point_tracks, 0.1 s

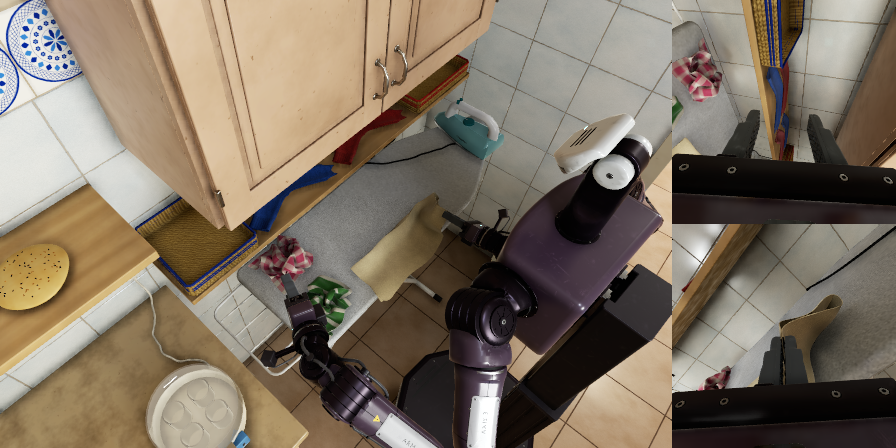R 344 -26 1455, -73 -49 47, 56 -4 83, 3. L -100 140 1006, -36 -57 74, -12 -76 -64, 51. Base. Camera 2140, -2 -58 -81
0: (480.4, 234.0, 1.398)
1: (445.0, 214.5, 1.446)
2: (447.7, 214.3, 1.464)
10: (306.1, 329.7, 0.918)
11: (285.2, 277.1, 0.984)
12: (291.2, 299.1, 1.029)
base: (0.000, 0.000, 0.000)

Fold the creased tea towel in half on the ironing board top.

0: (479.7, 234.0, 1.387)
1: (444.1, 214.6, 1.436)
2: (446.8, 213.9, 1.452)
10: (306.1, 329.8, 0.918)
11: (285.2, 277.1, 0.983)
12: (291.2, 299.1, 1.029)
